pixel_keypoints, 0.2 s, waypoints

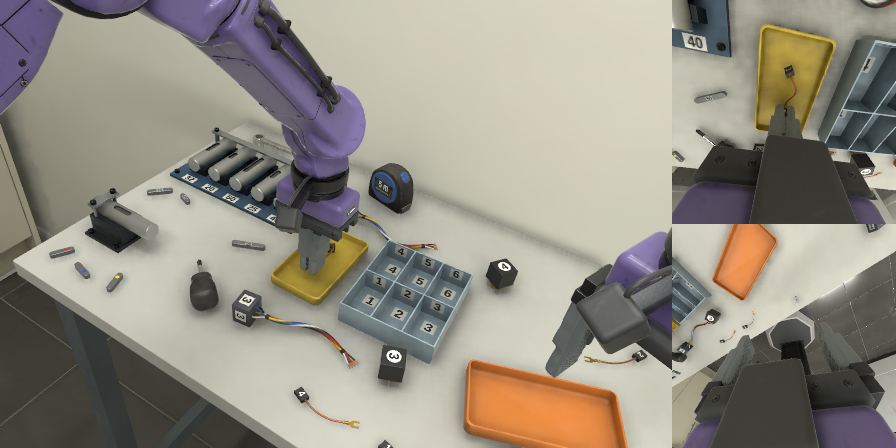R 204 129 386, -8 77 63, 58 55 -60, 94. L -31 49 747, -8 78 62, 85 39 -37, 3. Base. Camera 544, 8 -77 -63

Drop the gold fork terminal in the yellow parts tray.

R867596500 L477462500479575499463561501 B500500500
